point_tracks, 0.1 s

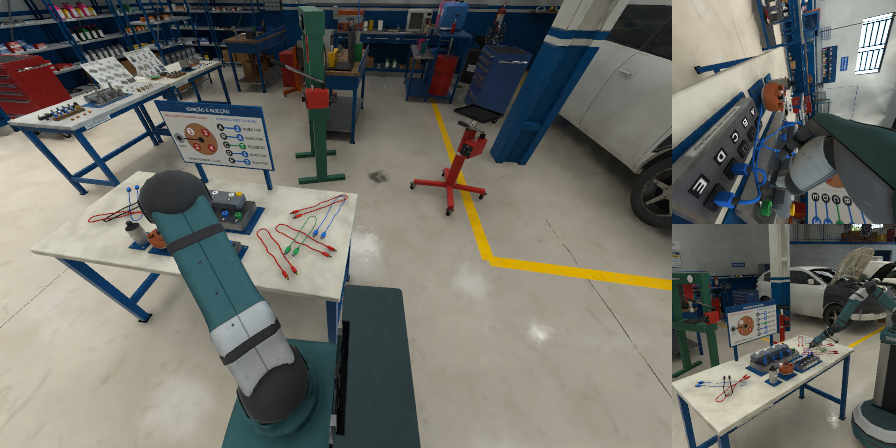R -490 40 931, 7 9 99, -95 -29 9, 9, tips 15 30 124, 16 64 126, 6 43 74. Base. Head -85 45. Camera 1628, 0 -71 -71
0: (188.4, 231.8, 0.812)
1: (212.7, 234.4, 0.930)
2: (205.9, 232.2, 0.933)
3: (0.015, 0.030, 0.124)
4: (0.016, 0.064, 0.126)
5: (0.006, 0.043, 0.074)
base: (0.000, 0.000, 0.000)
head: (-1.483, 0.783)

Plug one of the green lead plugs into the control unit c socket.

0: (191.7, 229.8, 0.813)
1: (216.1, 233.3, 0.930)
2: (209.2, 230.8, 0.933)
3: (0.015, 0.028, 0.124)
4: (0.015, 0.066, 0.125)
head: (-1.485, 0.783)
